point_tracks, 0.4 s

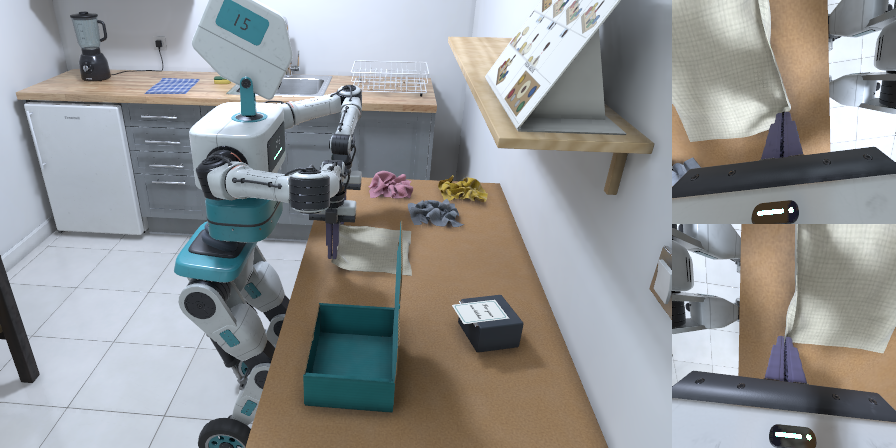R -10 87 1588, -1 88 47, 99 6 -9, 2. L 14 -15 1781, -1 88 47, -99 -5 9, 2. Base. Camera 1673, 0 -88 -47
0: (331.7, 216.2, 1.532)
1: (327.7, 252.4, 1.589)
2: (335.4, 252.9, 1.587)
10: (339.7, 184.8, 1.724)
11: (335.9, 218.2, 1.782)
12: (342.7, 218.5, 1.780)
base: (0.000, 0.000, 0.000)

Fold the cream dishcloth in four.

0: (338.8, 210.0, 1.522)
1: (334.9, 246.8, 1.579)
2: (341.8, 247.2, 1.577)
10: (345.9, 178.7, 1.717)
11: (342.3, 212.4, 1.774)
12: (348.4, 212.7, 1.772)
